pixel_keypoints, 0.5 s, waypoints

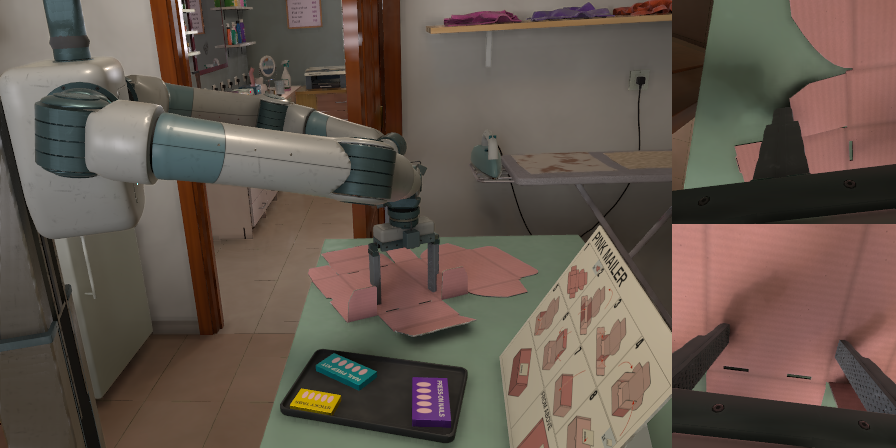R 157 154 1332, 6 94 33, 93 -17 31, 128. L 152 49 1589, 5 94 34, 36 30 -88, 0. Base. Camera 610, -6 -94 -33

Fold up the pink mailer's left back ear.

R567531502536614501597595503 L556449487559516484554511489 B500500500
